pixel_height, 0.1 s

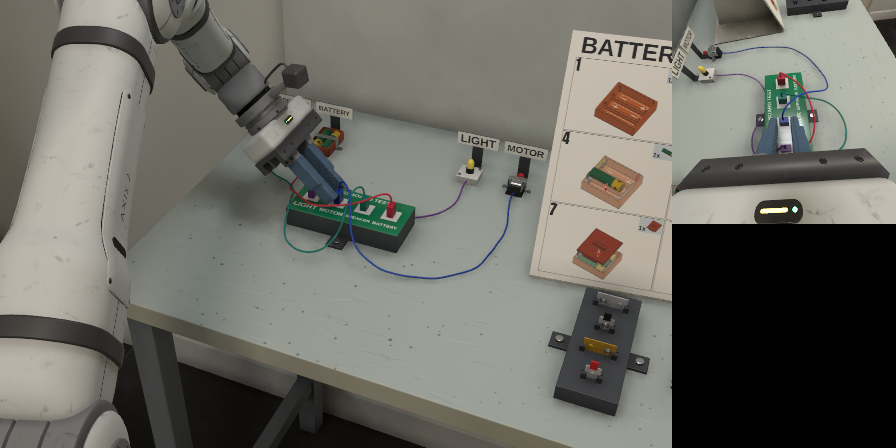R -14 631 914, 65 71 -29, -41 0 -91, 18. Camera 680, -1 60 80, 100 1 0

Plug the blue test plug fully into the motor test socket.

R330187049500500500510
